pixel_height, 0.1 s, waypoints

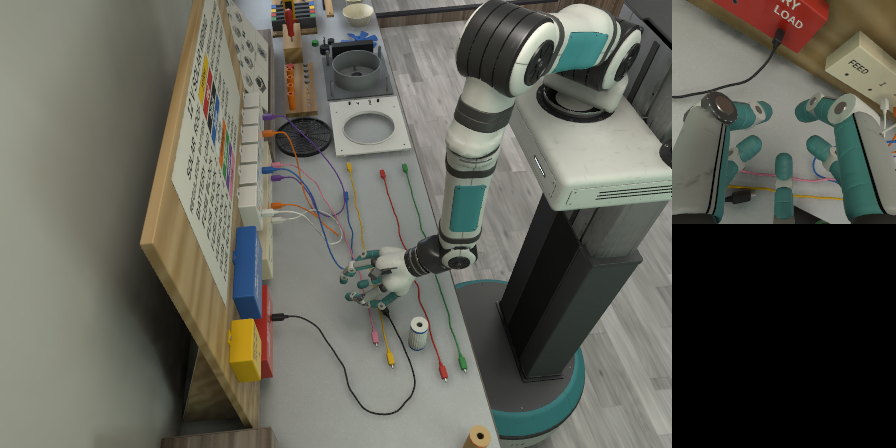R -5 907 593, -78 62 7, 27 24 93, 46, tips 0 -31 147, 29 -10 147, 18 25 147, -18 25 146, -29 -10 146. Base. Camera 1059, -4 76 65, 100 5 0

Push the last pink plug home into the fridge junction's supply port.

R358284151499474500499t500501500i501501500m500500500r500500500l500500500 B500500500
